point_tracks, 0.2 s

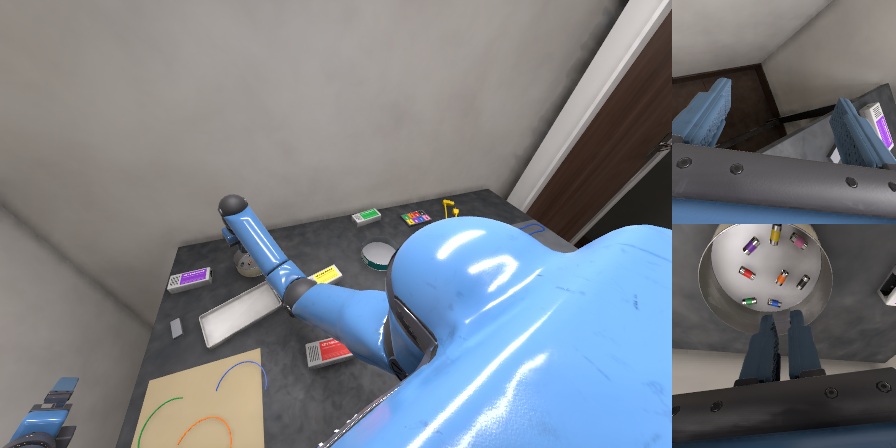R -331 83 809, -19 58 79, -78 41 -48, 14. L -557 368 435, -64 10 76, 26 -90 34, 94. Base. Head -46 41. Camera 694, 0 -75 -66
0: (238.2, 227.1, 0.713)
1: (247.9, 243.8, 0.817)
2: (238.8, 248.1, 0.801)
10: (23.0, 454.4, 0.344)
11: (67.9, 378.9, 0.455)
12: (27.2, 449.0, 0.416)
base: (0.000, 0.000, 0.000)
head: (-0.808, 0.722)

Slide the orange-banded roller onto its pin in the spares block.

0: (234.9, 230.4, 0.710)
1: (248.4, 246.2, 0.815)
2: (238.6, 249.0, 0.805)
10: (23.3, 454.4, 0.344)
11: (68.1, 378.9, 0.455)
12: (27.4, 448.9, 0.416)
base: (0.000, 0.000, 0.001)
head: (-0.807, 0.722)
